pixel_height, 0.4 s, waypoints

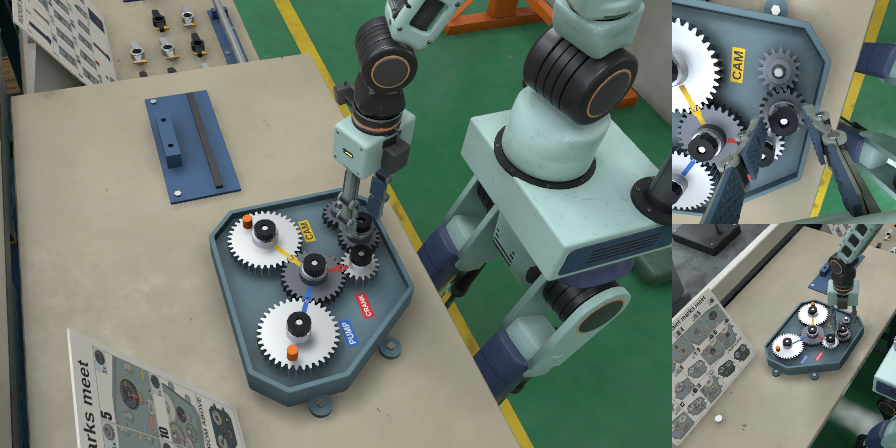R 90 727 653, 0 100 0, 71 -1 70, 45. Base. Camera 828, 5 75 65, 100 -7 0

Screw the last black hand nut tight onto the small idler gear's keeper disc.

R361212101500500500495
